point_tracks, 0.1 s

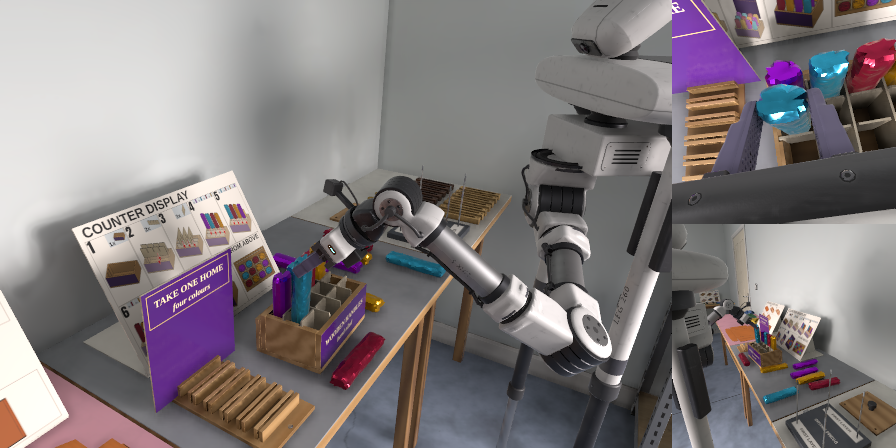R -53 74 879, -67 49 56, 44 -35 83, 39. Base. Camera 633, 3 -91 -40
0: (351.4, 231.9, 0.812)
1: (297.9, 270.4, 0.855)
2: (313.8, 257.0, 0.903)
base: (0.000, 0.000, 0.000)

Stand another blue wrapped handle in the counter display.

0: (346.3, 244.7, 0.826)
1: (296.0, 283.5, 0.870)
2: (310.8, 270.4, 0.916)
